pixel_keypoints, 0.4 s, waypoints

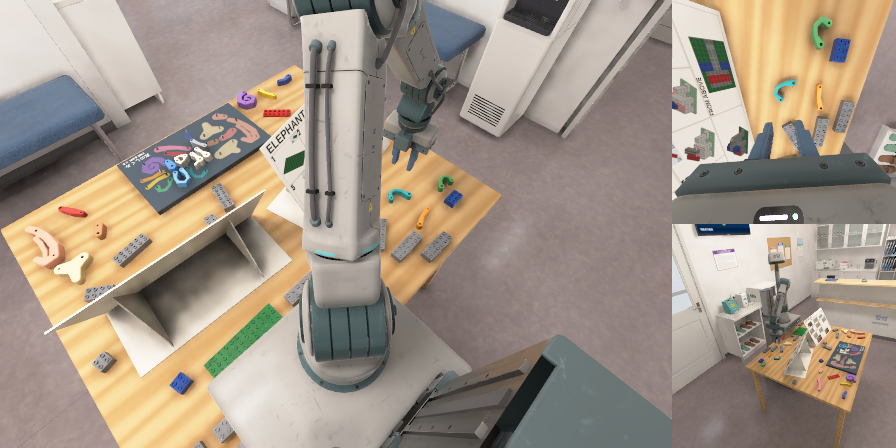R 166 -154 816, 0 54 84, 83 47 -30, 30. Base. Head -44 58. Camera 788, 0 -53 -85

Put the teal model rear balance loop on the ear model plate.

R565406641549449617567451632 B500500500
